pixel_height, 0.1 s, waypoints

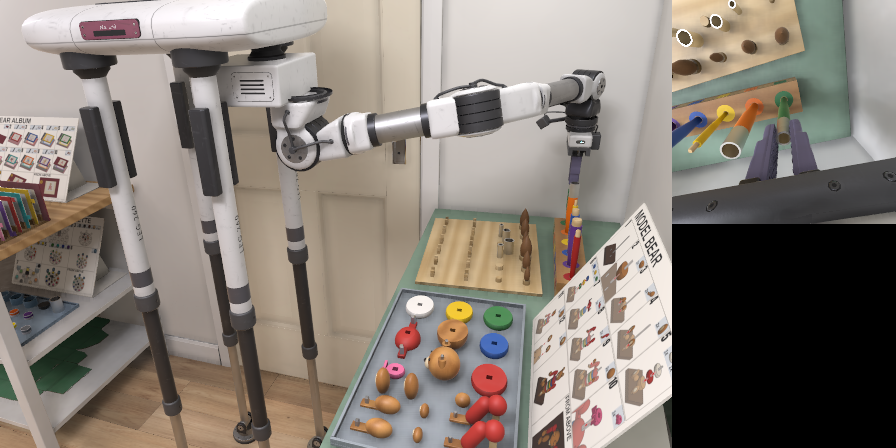R 554 450 1198, 0 100 1, 35 -1 94, 15. Base. Camera 615, -3 41 91, 100 6 0

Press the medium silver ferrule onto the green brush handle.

R573177165500499499513 B500500500
